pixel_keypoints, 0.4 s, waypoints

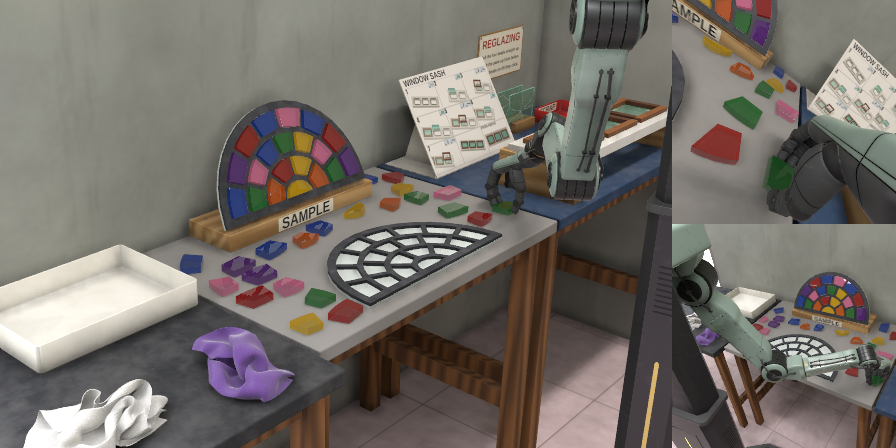R 446 -53 2479, -1 92 39, -61 -31 73, 44, tips 20 25 148, 30 88 150, 8 89 150, -13 48 78. Base. Camera 927, 1 -92 -39

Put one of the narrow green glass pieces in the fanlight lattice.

R671392496675461499662453494t501514498i500492499m500493499r500500496
